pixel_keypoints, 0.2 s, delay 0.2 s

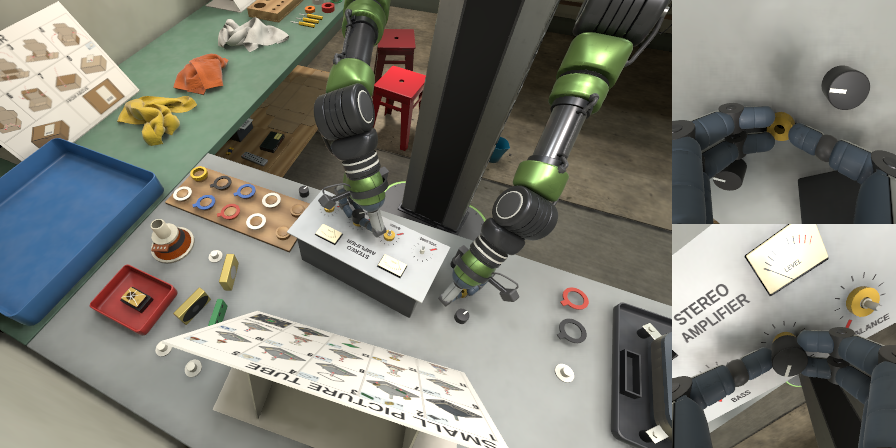R 47 -8 714, -2 51 86, -54 -73 42, 16, tips 0 -15 127, 12 18 130, -12 18 130. L 262 146 746, 4 58 81, -82 48 -31, 10, tips 0 12 127, 12 -16 131, -12 -14 131. Base. Camera 703, -4 -58 -81

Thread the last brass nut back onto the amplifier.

R527436496525497501519485492t500511494i500490496m500489495 L648534421626586433633578430t500493497i500510495m500510494 B500500500
